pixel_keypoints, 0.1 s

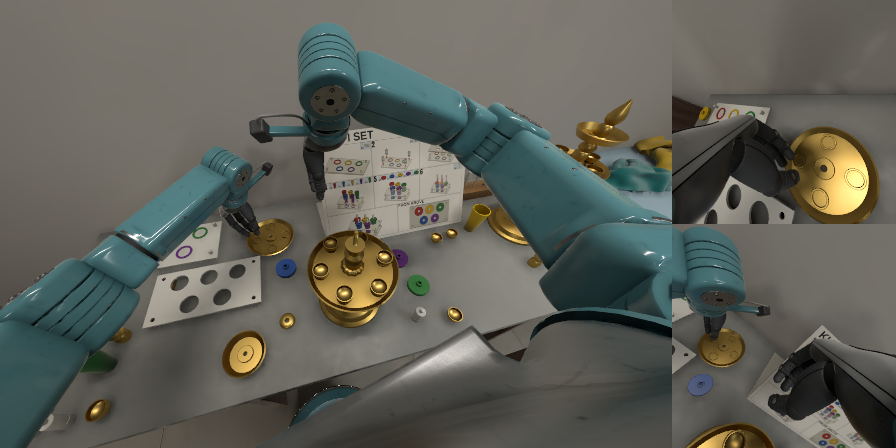R -33 -68 443, 3 79 61, -16 -60 78, 15, tips 15 32 124, 24 64 125, 6 61 125. L -228 19 608, 31 71 63, 86 6 -50, 13, tips 15 -33 123, 23 -61 125, 7 -62 125. Base. Head -24 50. Camera 530, 0 -65 -76

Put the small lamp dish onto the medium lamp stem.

R461372588461467554466454564t500499500i500498500m500501500 L378465487416510500409512489t500502501i500499501m500499501 B500500500
